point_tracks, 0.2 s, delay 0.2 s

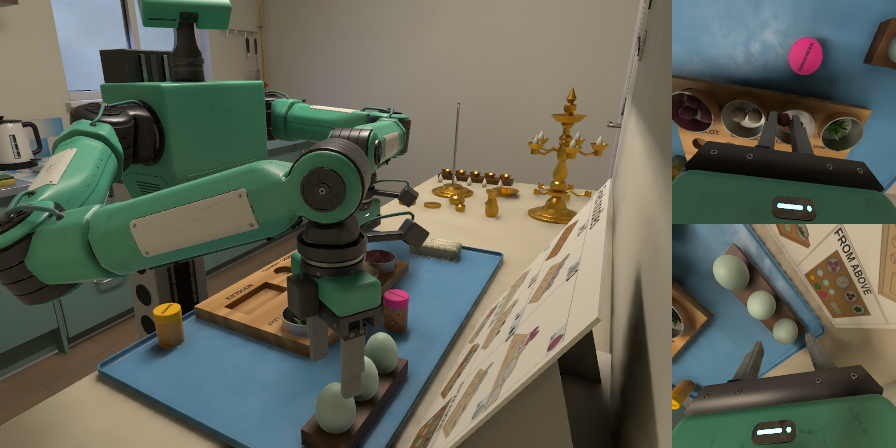R -2 155 489, 1 95 32, 49 27 -83, 62. L 31 83 770, 2 95 32, -52 29 -80, 20. Camera 401, -1 -95 -32
0: (331.4, 264.2, 0.451)
1: (316.1, 346.0, 0.523)
2: (352.5, 386.4, 0.455)
10: (352.6, 204.2, 0.731)
11: (347.3, 275.3, 0.754)
12: (358.7, 266.6, 0.786)

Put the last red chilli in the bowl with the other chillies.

0: (331.3, 265.5, 0.450)
1: (316.2, 347.8, 0.522)
2: (352.7, 388.1, 0.453)
10: (339.9, 209.8, 0.721)
11: (335.5, 281.2, 0.745)
12: (345.8, 273.4, 0.774)
